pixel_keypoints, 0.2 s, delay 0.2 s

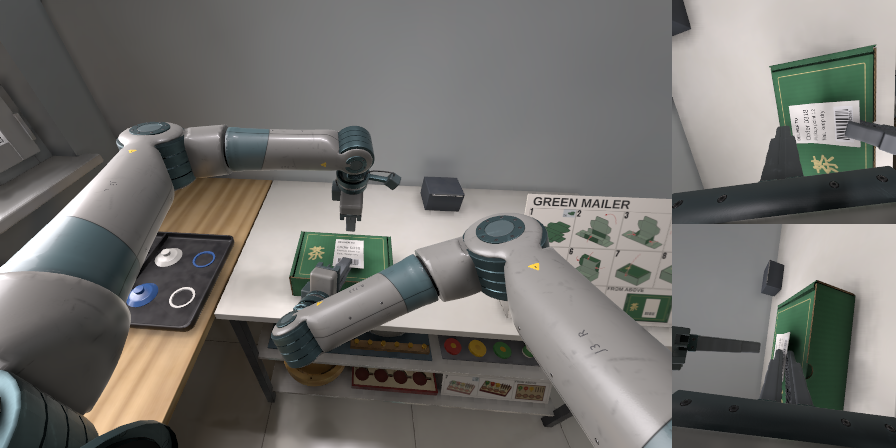R 24 100 688, 33 -33 89, -4 93 36, 6. L 39 5 747, 2 56 83, -8 83 -55, 0. Base. Head 20 41. Camera 628, 0 -75 -66

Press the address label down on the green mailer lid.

R491612445506558455505577459 L515459500 B500500500
